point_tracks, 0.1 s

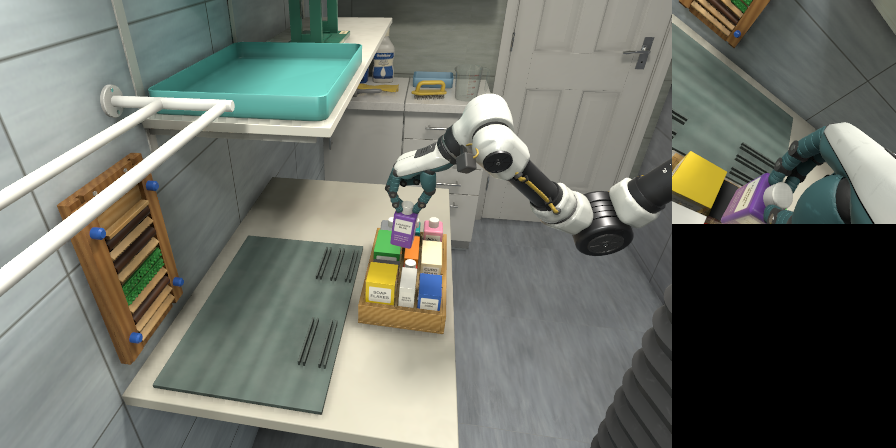R 141 -36 889, -4 76 64, -95 -23 22, 16, tips 15 31 124, 24 61 125, 6 62 126, -10 42 56, -22 41 51. Base. Camera 696, -2 -84 -54
0: (416.2, 151.7, 0.812)
1: (415.8, 206.5, 0.885)
2: (398.0, 202.5, 0.893)
3: (0.015, 0.031, 0.124)
4: (0.024, 0.061, 0.125)
5: (0.006, 0.062, 0.126)
6: (-0.010, 0.042, 0.056)
7: (-0.022, 0.041, 0.051)
base: (0.000, 0.000, 0.000)

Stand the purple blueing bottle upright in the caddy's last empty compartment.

0: (411.9, 153.0, 0.814)
1: (408.6, 206.7, 0.889)
2: (398.3, 204.4, 0.894)
3: (0.017, 0.047, 0.119)
4: (0.023, 0.053, 0.122)
5: (0.005, 0.053, 0.122)
7: (-0.021, 0.041, 0.051)
base: (0.002, 0.000, 0.002)
